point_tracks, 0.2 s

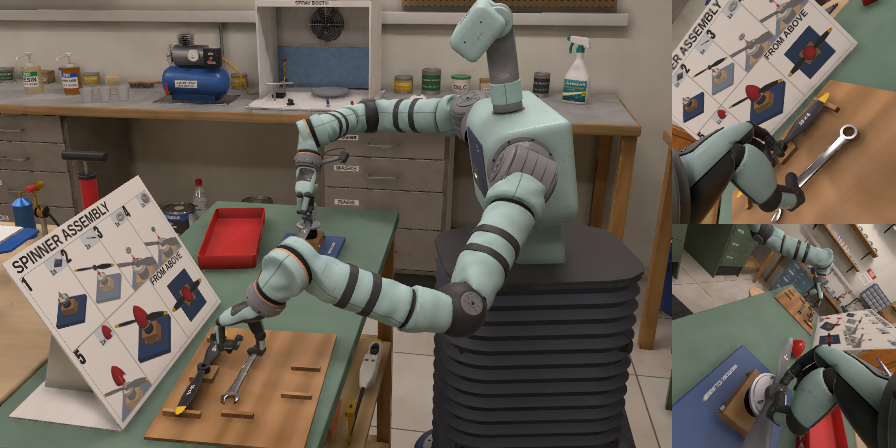R -66 -14 1674, 1 93 37, -25 36 -90, 3, tips 15 27 90, 15 49 92, 6 36 55. L -159 217 1195, 0 93 37, 98 7 -18, 14, tips 14 -20 91, 14 -58 91, 5 -37 62. Base. Camera 683, -1 -93 -36
0: (305.4, 167.4, 1.630)
1: (307.9, 215.3, 1.684)
2: (305.0, 218.8, 1.664)
3: (0.015, 0.027, 0.090)
4: (0.015, 0.049, 0.092)
5: (0.006, 0.036, 0.055)
10: (234.9, 289.3, 1.151)
11: (248.8, 355.5, 1.192)
12: (228.9, 353.5, 1.198)
13: (0.014, -0.020, 0.091)
14: (0.014, -0.058, 0.091)
15: (0.005, -0.037, 0.062)
base: (0.000, 0.000, 0.000)

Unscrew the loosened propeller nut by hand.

0: (304.7, 167.3, 1.629)
1: (305.5, 215.5, 1.682)
2: (306.8, 218.6, 1.664)
3: (0.015, 0.034, 0.087)
4: (0.017, 0.040, 0.087)
5: (0.006, 0.037, 0.053)
10: (234.6, 289.1, 1.151)
11: (248.7, 355.3, 1.192)
12: (228.5, 353.3, 1.198)
14: (0.015, -0.058, 0.092)
